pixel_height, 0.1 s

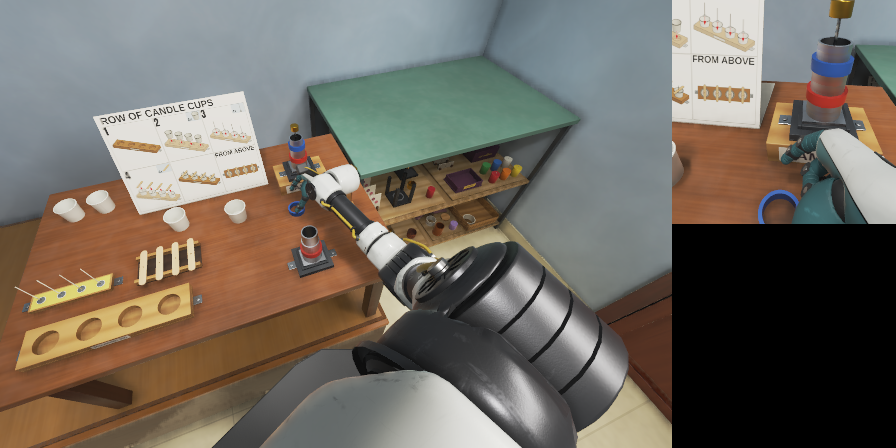R -126 661 620, -57 81 -10, -16 1 99, 53, tips 11 1 124, 21 93 126, 6 45 63, -10 43 56, -22 41 51. Base. Head -45 52. Camera 721, 0 79 62, 100 0 0

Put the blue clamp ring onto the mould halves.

R295197059500500499499r500499501l501499501 B500500500
